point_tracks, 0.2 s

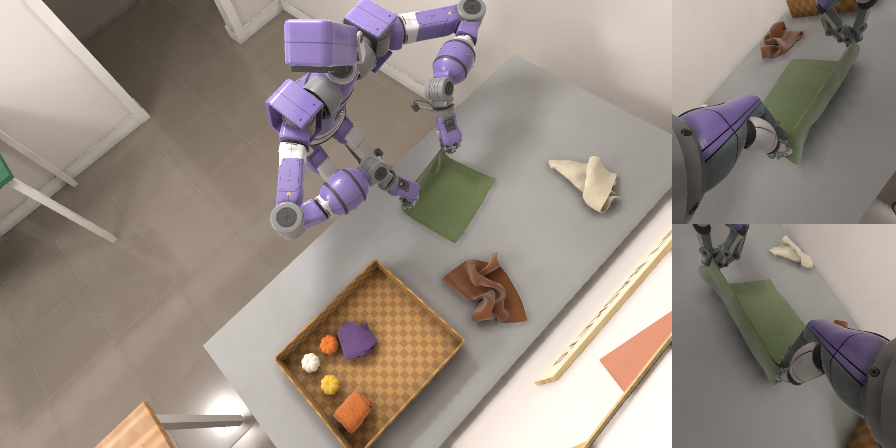R 230 -82 1372, 7 39 92, 98 14 -13, 0, tips 14 39 126, 19 51 126, 3 50 126, -13 47 122. L 372 -261 1423, 14 31 94, -39 -86 34, 0, tips 14 -41 126, 19 -54 127, 4 -53 127, -12 -47 122. Base. Camera 1311, -19 -41 -89
0: (407.5, 180.7, 1.262)
1: (401.1, 197.8, 1.373)
2: (407.1, 198.6, 1.370)
3: (0.014, 0.039, 0.126)
4: (0.019, 0.051, 0.126)
5: (0.003, 0.050, 0.126)
6: (-0.013, 0.047, 0.122)
10: (447.1, 129.0, 1.310)
11: (441.6, 144.9, 1.426)
12: (444.4, 149.5, 1.419)
13: (0.014, -0.041, 0.126)
14: (0.019, -0.054, 0.127)
15: (0.004, -0.053, 0.127)
16: (-0.012, -0.047, 0.122)
base: (0.000, 0.000, 0.000)

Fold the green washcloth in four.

0: (415.3, 181.8, 1.234)
1: (406.1, 198.0, 1.347)
2: (412.1, 199.5, 1.344)
3: (0.018, 0.066, 0.115)
4: (0.019, 0.036, 0.120)
5: (0.004, 0.042, 0.122)
6: (-0.012, 0.048, 0.122)
10: (454.6, 129.3, 1.283)
11: (446.5, 144.2, 1.400)
12: (449.9, 148.8, 1.395)
13: (0.018, -0.070, 0.115)
14: (0.020, -0.037, 0.120)
15: (0.005, -0.043, 0.122)
